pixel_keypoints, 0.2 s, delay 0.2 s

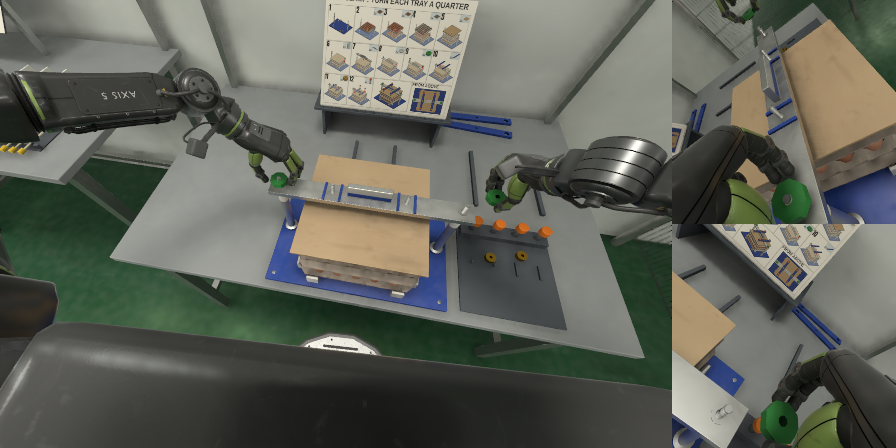R 326 -53 531, 1 51 86, 11 -85 51, 31, tips 15 24 124, 24 70 125, 6 71 125, -11 42 56, -22 42 51. L -131 -105 600, 0 51 86, -100 -1 1, 45, tips 15 -17 124, 24 -77 126, 6 -77 125, -10 -40 66, -22 -39 60. Base. Camera 1413, 0 -51 -86

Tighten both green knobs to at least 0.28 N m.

R683387516653463521643443505t502520495i498490498m500490497r500500500l500500500 L430368500t500500500i500500500m500501500r500499499l500500500 B500500500
